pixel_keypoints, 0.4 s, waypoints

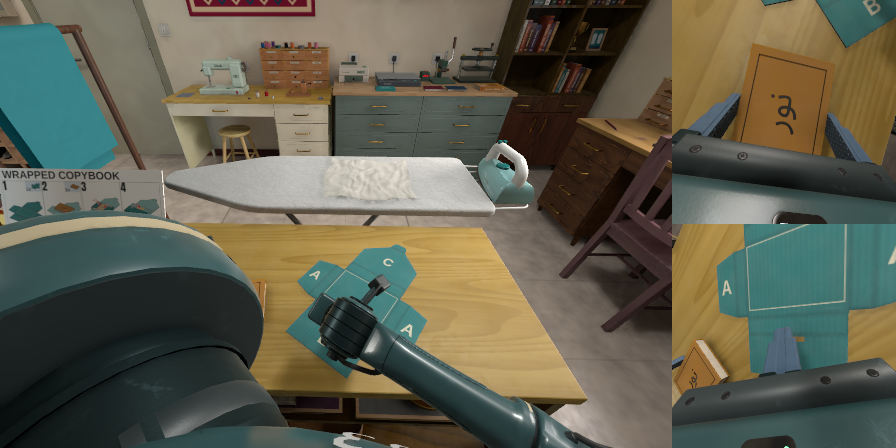R 6 193 552, -5 29 96, 85 51 -11, 0. L -238 170 608, 55 59 59, 15 62 -77, 105. Base. Head 44 38. Camera 538, 0 -78 -62

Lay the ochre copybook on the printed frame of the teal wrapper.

R506646502 L345537466386617469399558455 B500500500
